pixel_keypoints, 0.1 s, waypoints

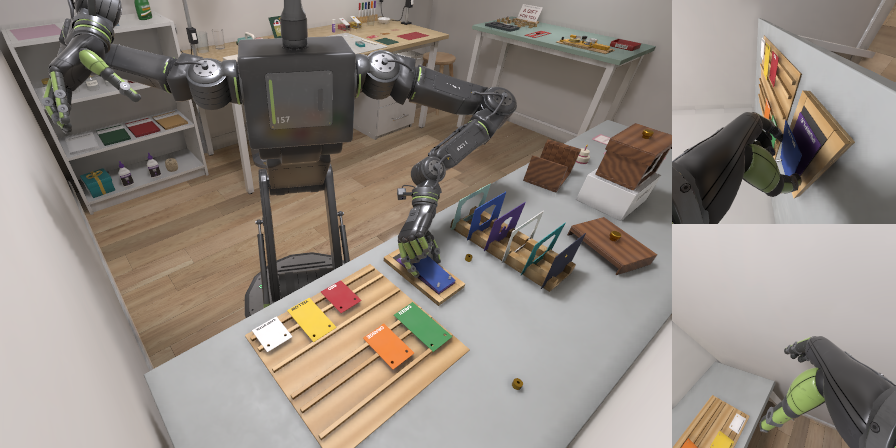R -404 -200 672, 56 83 0, -71 49 -50, 96, tips 15 -12 123, 21 106 124, 4 106 125, -13 107 122, -28 104 102. L 210 96 918, 40 91 6, 79 -38 47, 36, tips 15 -11 124, 15 -82 125, 6 -44 71, -9 -40 63, -21 -39 57. Base. Camera 683, 1 -77 -63

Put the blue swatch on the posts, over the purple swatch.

R227237500298308500229341500 L568491503595553501581567505t500498500i500502500m500500500r500499501l501500500 B500500500
